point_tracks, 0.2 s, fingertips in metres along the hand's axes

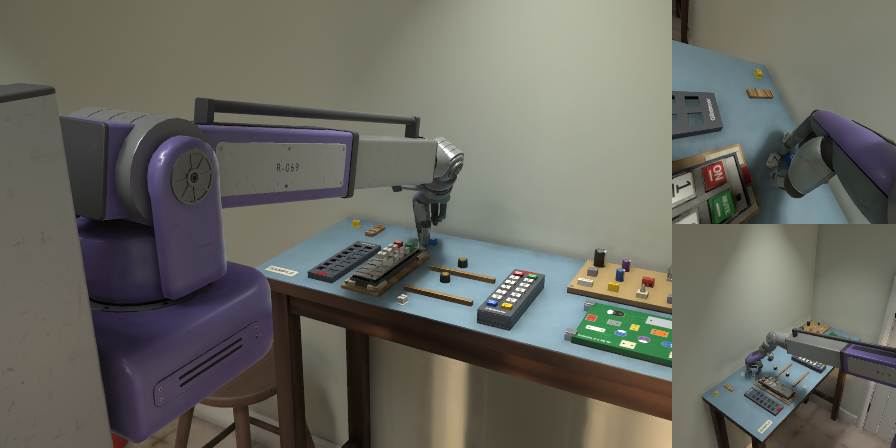R 187 28 1491, 3 94 33, -6 -33 94, 6, tips 15 29 122, 15 66 123, 6 36 87, -9 31 78, -18 32 70. Base. Camera 559, -3 -94 -34
0: (422.4, 182.6, 1.451)
1: (422.7, 238.3, 1.478)
2: (420.6, 234.0, 1.503)
3 thumb: (0.015, 0.029, 0.122)
4 index: (0.015, 0.066, 0.123)
5 middle: (0.006, 0.036, 0.087)
6 ring: (-0.009, 0.031, 0.078)
7 little: (-0.018, 0.032, 0.070)
base: (0.000, 0.000, 0.000)

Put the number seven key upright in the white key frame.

0: (421.4, 186.6, 1.454)
1: (421.8, 242.1, 1.482)
2: (419.6, 237.7, 1.507)
3 thumb: (0.015, 0.030, 0.122)
6 ring: (-0.008, 0.031, 0.077)
7 little: (-0.018, 0.032, 0.071)
